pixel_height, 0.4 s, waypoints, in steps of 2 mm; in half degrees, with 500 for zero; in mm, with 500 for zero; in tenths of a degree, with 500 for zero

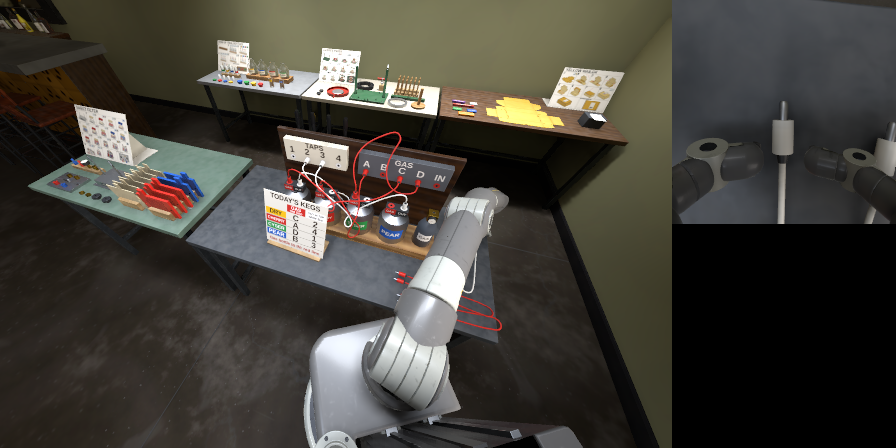R 641 881 722, 10 94 33, 96 -1 -28, 28, tips 0 -27 158, 30 125 157, 0 25 160, -30 125 157. Base. Camera 1669, 0 77 64, 100 0 0

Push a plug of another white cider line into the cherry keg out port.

R459225383501498500499t500500500i500499501m500500500r500500500 B500500500
